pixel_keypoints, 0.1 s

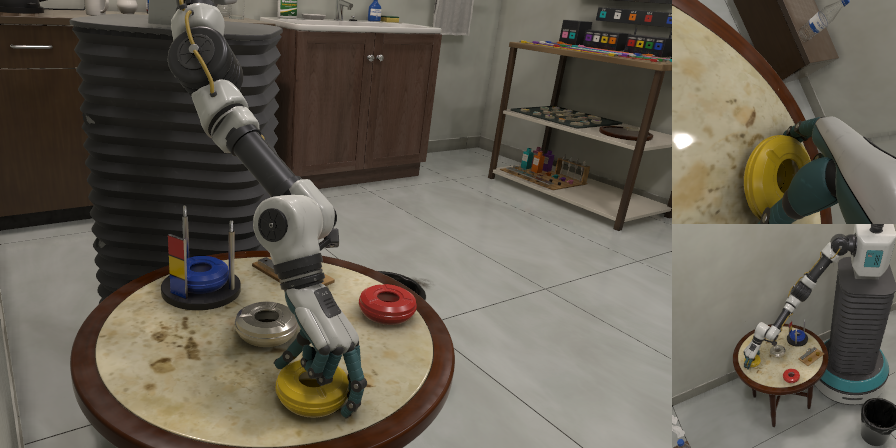R -29 216 793, -29 92 27, 81 38 -43, 96, tips 15 -12 123, 23 106 124, 6 106 125, -10 40 66, -21 39 60. Base. Camera 1030, 6 -92 -38

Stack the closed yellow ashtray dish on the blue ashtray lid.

R504619500446705498512767501t500510502i500493501m500493500r500500499l500500500 B500500500
